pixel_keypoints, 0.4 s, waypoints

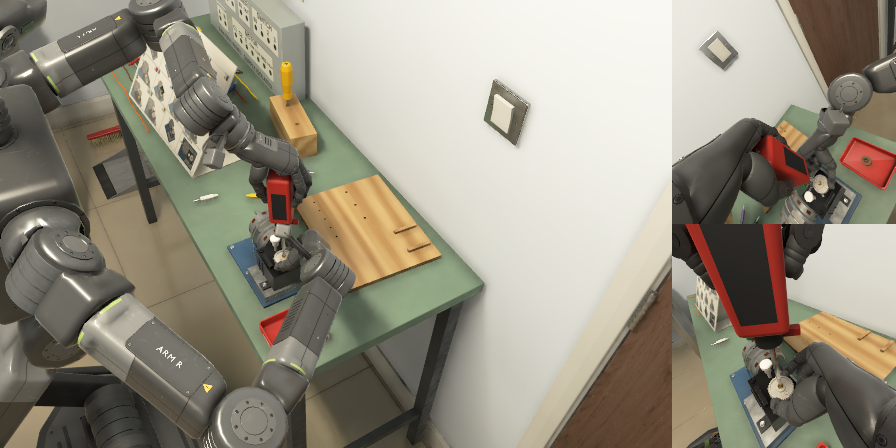R -101 67 1187, -63 30 72, 42 -65 64, 17, tips 14 25 124, 15 70 125, 6 45 63, -10 42 56, -22 42 51. L -98 -43 1065, 3 71 71, -100 8 -4, 35, tips 6 -21 123, 22 -69 125, 5 -73 126, -14 -68 122, -27 -67 109. Base. Camera 992, 3 -69 -72

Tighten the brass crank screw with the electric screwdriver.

R485523500446554504451543496t505537484i506462483m500500500r500501500l500500500 L438387505433467505456465504t509462487i498521493m500515495r500502500l500500500 B500500500
